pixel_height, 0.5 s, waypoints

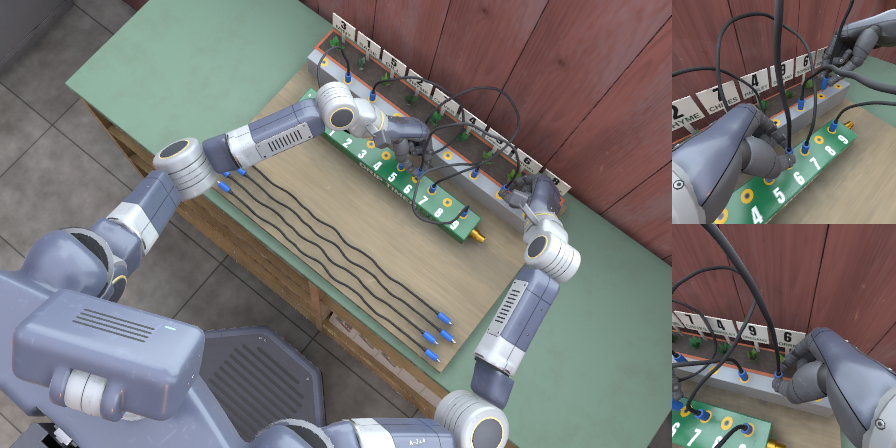R 341 1233 425, -42 81 40, 69 0 72, 2, tips 15 35 125, 16 58 126, 6 45 63, -10 43 57, -22 42 51. L 173 1262 478, 29 82 -50, -86 0 -51, 1, tips 15 -36 125, 16 -58 126, 7 -45 63, -10 -43 56, -22 -42 51. Base. Camera 1363, 1 96 28, 100 -1 0

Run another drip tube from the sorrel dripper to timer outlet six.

R508188125500500500498t501509498i502492498m500500500r500500500l501499501 L418168097500500500499t502481493i503519493m499500500r500500500l501500500 B500500500
